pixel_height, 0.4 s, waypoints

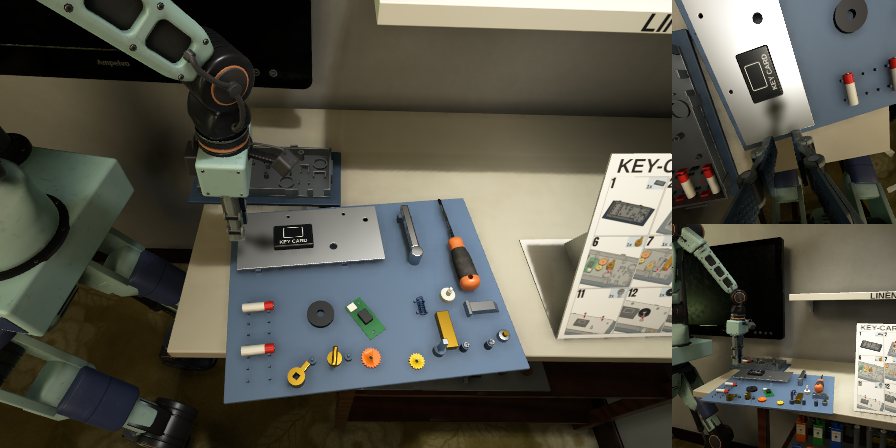R -145 524 381, -8 100 1, 5 1 -100, 23. Base. Camera 613, 2 81 59, 100 -3 0

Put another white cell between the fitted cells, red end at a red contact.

R247314089497493509500
